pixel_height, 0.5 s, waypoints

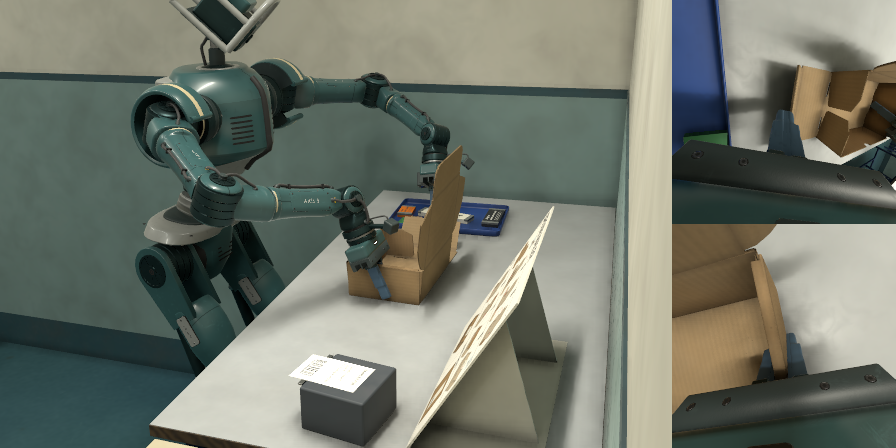R 87 678 1497, 39 91 -17, -39 -1 -92, 9. L 234 632 1848, -4 86 -51, -42 -48 -77, 0. Base. Camera 699, -1 33 94, 100 3 0

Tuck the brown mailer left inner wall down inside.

R385293014500499500491 L439219045514497494500 B500500500
